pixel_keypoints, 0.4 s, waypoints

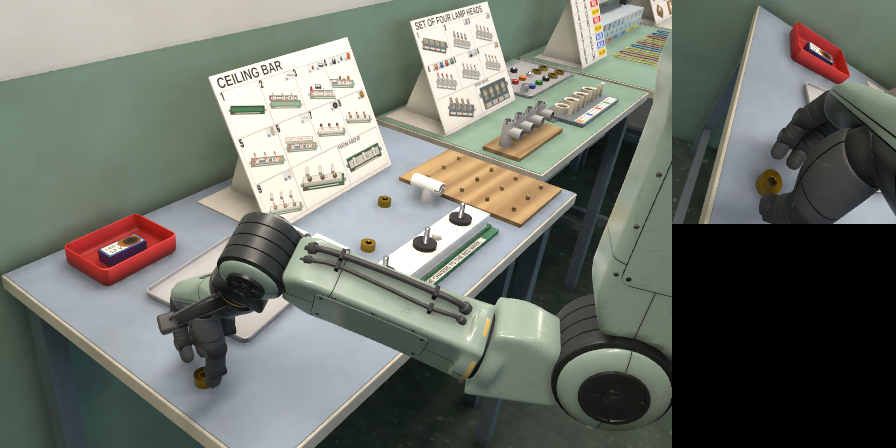R -172 178 835, -6 86 50, -54 -45 71, 38, tips 19 28 149, 31 84 150, 8 85 150, -13 48 80. Base. Camera 624, 7 -86 -50

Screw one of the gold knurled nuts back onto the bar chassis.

R364608512374733517361702505t500507500i500493500m500492500r500500501 B500500500
